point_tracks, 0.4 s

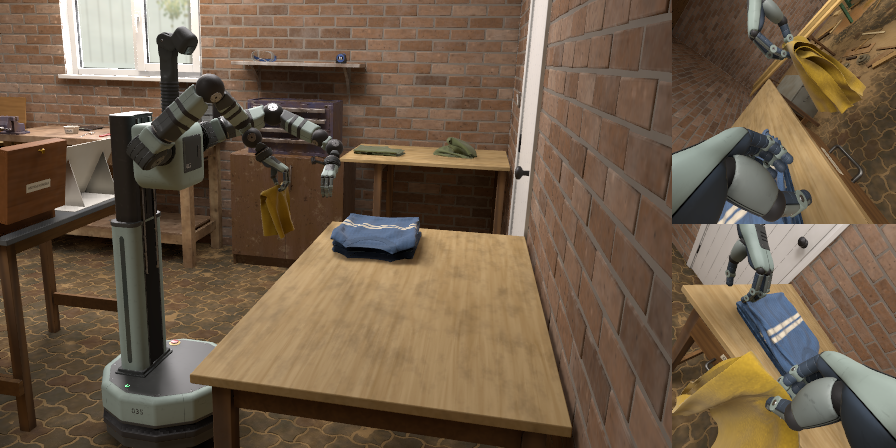R -200 -129 2187, -2 97 25, 99 6 -13, 0, tips 14 35 103, 18 48 105, 3 46 104, -11 44 103. L -40 -114 2341, -4 99 12, 15 -11 98, 33, tips 12 -17 105, 18 -62 105, 3 -62 105, -11 -63 102. Base. Camera 1438, 2 -97 -26
0: (278.9, 153.5, 2.157)
1: (276.1, 186.8, 2.188)
2: (281.6, 187.1, 2.185)
3: (0.014, 0.035, 0.103)
4: (0.018, 0.048, 0.105)
5: (0.003, 0.046, 0.104)
6: (-0.011, 0.044, 0.103)
10: (325.8, 161.6, 2.327)
11: (325.7, 192.7, 2.367)
12: (323.5, 193.6, 2.316)
13: (0.012, -0.017, 0.105)
14: (0.018, -0.062, 0.105)
15: (0.003, -0.062, 0.105)
16: (-0.011, -0.063, 0.102)
base: (0.000, 0.000, 0.000)

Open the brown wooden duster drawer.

0: (278.8, 153.6, 2.155)
1: (276.1, 186.9, 2.187)
2: (281.6, 187.2, 2.184)
3: (0.017, 0.062, 0.088)
4: (0.017, 0.029, 0.097)
5: (0.004, 0.039, 0.100)
6: (-0.010, 0.043, 0.102)
10: (325.8, 161.6, 2.325)
11: (325.7, 192.7, 2.366)
12: (323.4, 193.6, 2.314)
13: (0.012, -0.016, 0.105)
16: (-0.011, -0.062, 0.102)
base: (-0.033, 0.073, 0.000)
